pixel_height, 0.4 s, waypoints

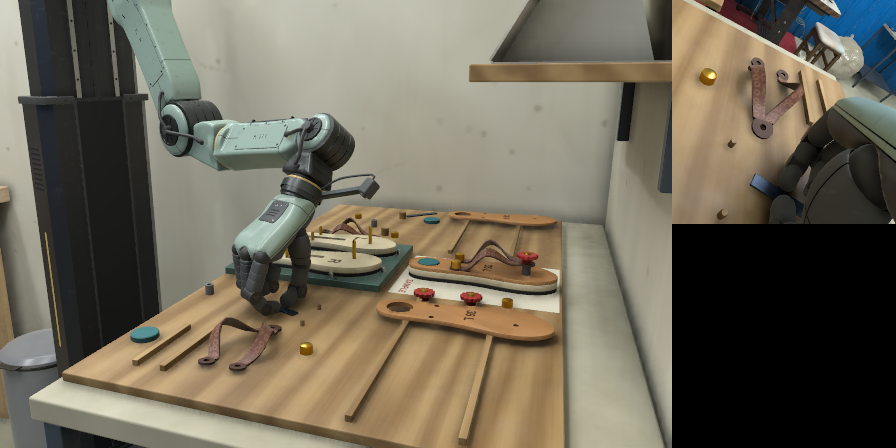R -86 333 797, 1 100 0, -69 0 -72, 0, tips 22 42 129, 25 68 131, 8 52 86, -13 48 76. Base. Camera 343, 0 25 97, 100 0 0

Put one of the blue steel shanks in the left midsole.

R277299025t501507497i501494497m500500493r500501495 B500500500
